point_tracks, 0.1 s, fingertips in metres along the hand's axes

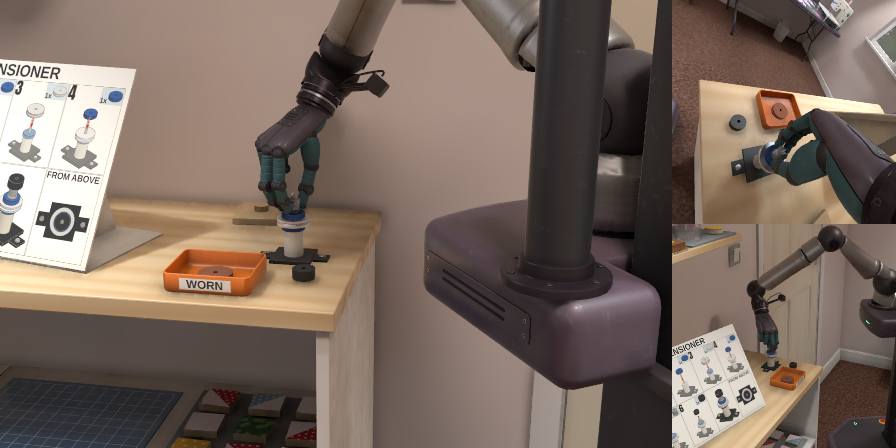R -63 -32 1349, 0 95 31, -77 20 -61, 13, tips 16 31 124, 24 60 125, 7 58 126, -10 43 58, -22 42 52. Base. Camera 1266, 0 -95 -30
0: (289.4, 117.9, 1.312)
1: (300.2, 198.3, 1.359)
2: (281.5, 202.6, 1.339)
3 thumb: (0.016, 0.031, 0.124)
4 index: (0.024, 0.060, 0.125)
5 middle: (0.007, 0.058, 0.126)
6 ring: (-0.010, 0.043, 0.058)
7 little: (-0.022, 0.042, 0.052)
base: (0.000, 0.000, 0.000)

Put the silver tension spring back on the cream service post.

0: (289.5, 117.0, 1.312)
1: (301.8, 197.1, 1.361)
2: (280.0, 202.2, 1.337)
3 thumb: (0.016, 0.027, 0.124)
4 index: (0.024, 0.064, 0.125)
5 middle: (0.007, 0.062, 0.126)
7 little: (-0.022, 0.041, 0.052)
